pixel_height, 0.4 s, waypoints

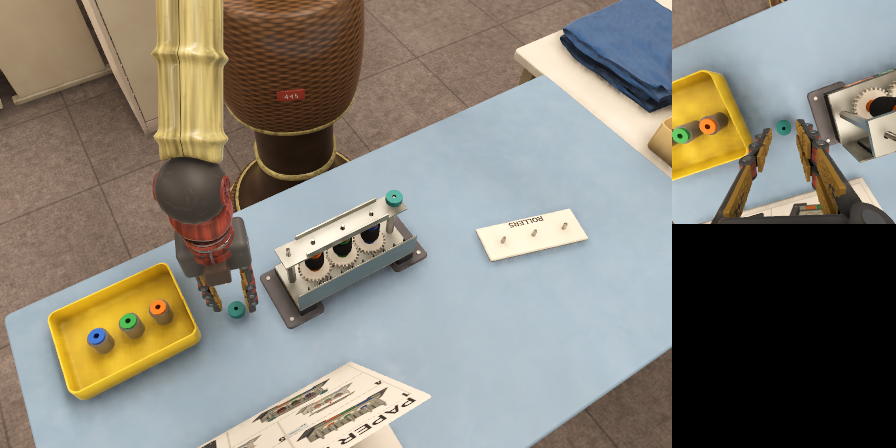R -166 759 381, 0 100 0, 97 0 22, 39. Base. Camera 817, 0 82 57, 100 0 0

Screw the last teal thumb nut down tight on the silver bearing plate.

R234303039 B500500500
